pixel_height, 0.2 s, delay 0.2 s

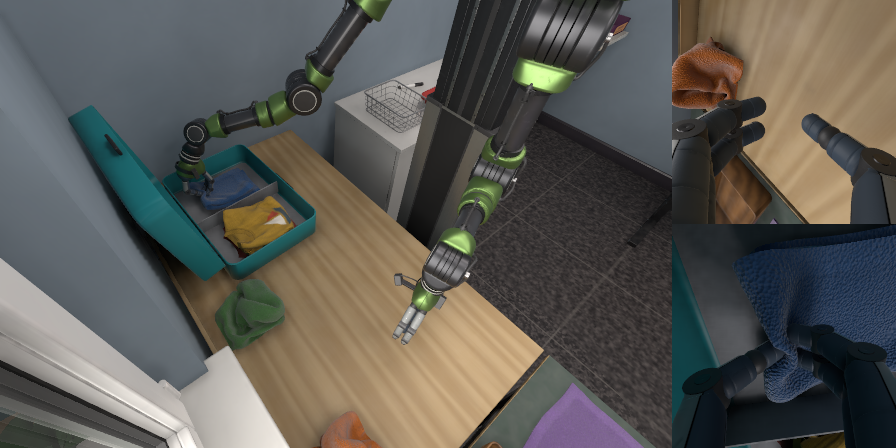R -440 883 866, 6 100 4, 76 -7 65, 1, tips 0 -8 142, 12 10 144, -12 11 145. L 192 816 341, -38 80 -46, 41 59 69, 30, tips 0 24 145, 12 -23 147, -12 -23 146. Base. Camera 942, 3 77 64, 100 -3 0

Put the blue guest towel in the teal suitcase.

R201196041501500499499t500524485i500480490m500478488 L403331127500500500500t500500500m500500500 B500500500
